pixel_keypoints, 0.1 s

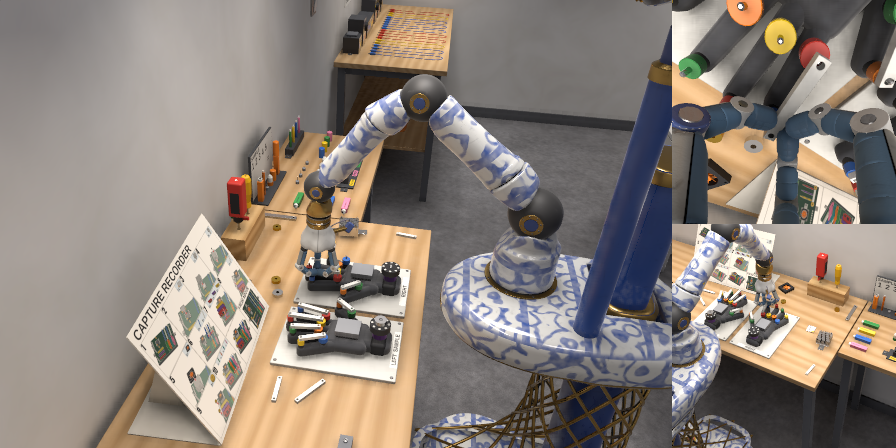R -48 127 1562, -4 85 52, 1 52 -85, 6, tips 0 -15 133, 6 7 130, -6 7 130. Base. Camera 1013, 3 -84 -54

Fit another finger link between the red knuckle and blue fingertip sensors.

R481516502480572500480579504t500512491i491490490m510491491 B500500500
